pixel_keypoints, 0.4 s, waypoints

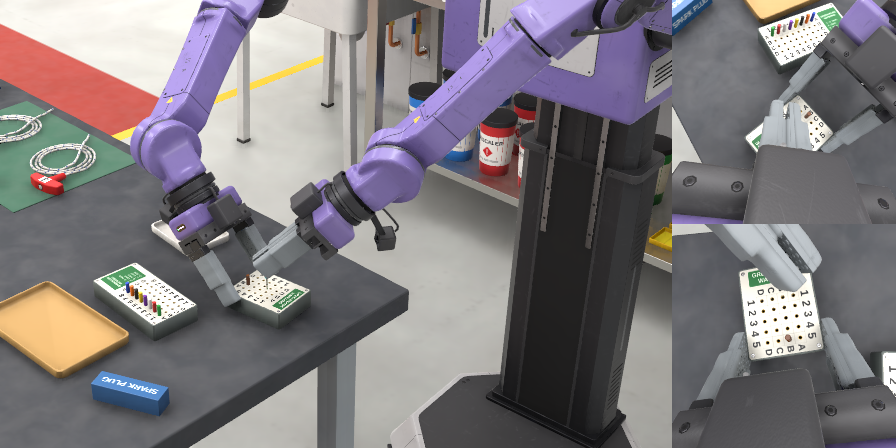R -117 77 1492, 52 85 7, -58 41 -70, 70. L -89 50 1433, -77 58 25, -10 -51 86, 4. Camera 1702, 1 -86 -51

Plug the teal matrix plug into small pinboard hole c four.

R366475501431571500392611504 L495456511424532510425544512
